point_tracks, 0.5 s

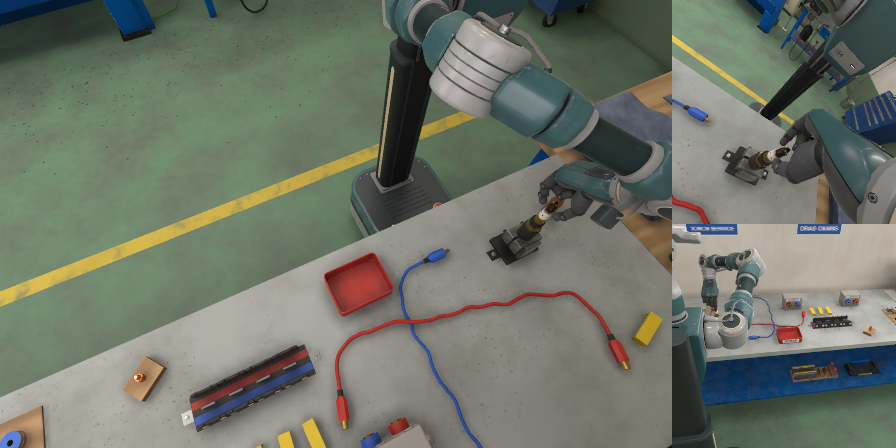R 413 -33 681, 2 46 89, -40 -81 43, 12, tips 15 28 124, 16 67 125, 7 44 74, -10 40 66, -21 39 60. Base. Camera 1608, -3 -46 -89
0: (589.0, 168.7, 0.575)
1: (556.2, 212.7, 0.674)
2: (545.1, 199.4, 0.688)
3: (0.015, 0.028, 0.124)
4: (0.016, 0.067, 0.125)
5: (0.007, 0.044, 0.074)
6: (-0.010, 0.040, 0.066)
7: (-0.021, 0.039, 0.060)
base: (0.000, 0.000, 0.000)

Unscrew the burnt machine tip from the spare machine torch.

0: (589.3, 170.4, 0.574)
1: (547.3, 213.0, 0.675)
2: (554.8, 201.6, 0.686)
3: (0.014, 0.028, 0.125)
4: (0.015, 0.067, 0.125)
6: (-0.010, 0.040, 0.065)
7: (-0.021, 0.039, 0.059)
